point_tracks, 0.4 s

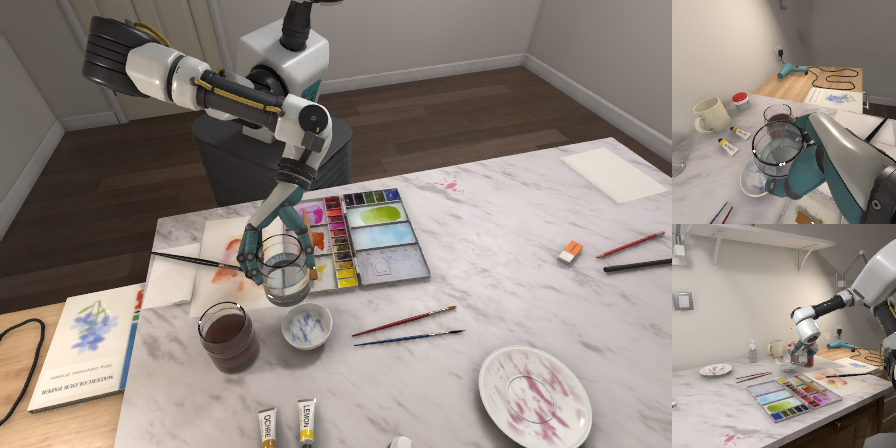R -84 71 598, 29 96 4, -93 29 -23, 69, tips 15 6 125, 21 90 125, 4 91 125, -13 87 122, -27 85 110. Camera 577, -5 -71 -70
0: (261.3, 195.5, 0.593)
1: (309.2, 258.3, 0.608)
2: (256.1, 275.7, 0.587)
3: (0.015, 0.006, 0.125)
4: (0.021, 0.090, 0.125)
5: (0.004, 0.091, 0.125)
6: (-0.013, 0.087, 0.122)
7: (-0.027, 0.085, 0.110)

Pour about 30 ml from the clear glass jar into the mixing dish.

0: (257.7, 199.9, 0.570)
1: (300.9, 262.2, 0.612)
2: (257.8, 278.6, 0.588)
3: (0.017, 0.049, 0.115)
4: (0.020, 0.065, 0.123)
5: (0.004, 0.077, 0.124)
6: (-0.012, 0.080, 0.121)
7: (-0.027, 0.087, 0.110)
